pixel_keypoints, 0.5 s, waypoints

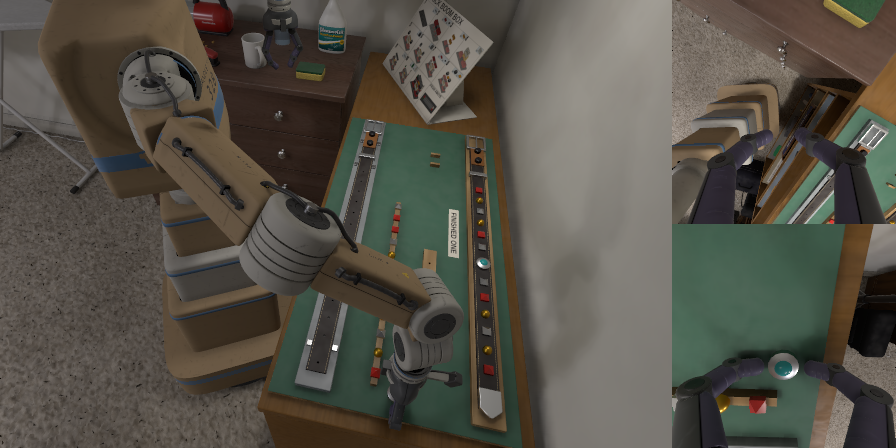R 109 318 718, -5 65 76, -20 74 -64, 41, tips 0 -29 130, 0 28 130. L -151 -458 1098, -4 65 76, 95 -21 24, 25, tips 0 21 146, 0 -20 147. Base. Camera 757, 4 -65 -76

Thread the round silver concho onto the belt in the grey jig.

R569718500559734494556772506t500506500i500492500 L444193500453258499441261501t500500500i500500500 B500500500
